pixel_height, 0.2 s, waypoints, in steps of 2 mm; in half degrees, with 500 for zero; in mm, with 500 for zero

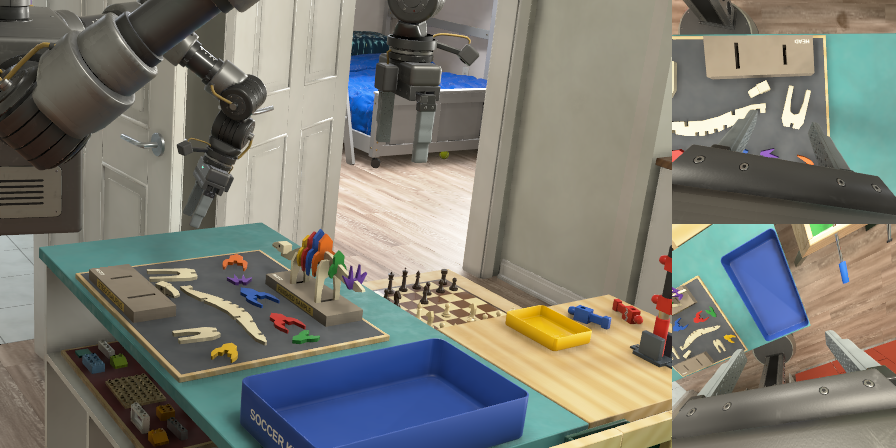R 121 313 1387, 0 100 0, 38 0 -93, 110. L -252 651 2020, -36 93 -11, -30 0 95, 72. Camera 1577, 3 30 95, 100 -9 0

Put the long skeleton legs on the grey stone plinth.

R400143632 L185237433499501504500
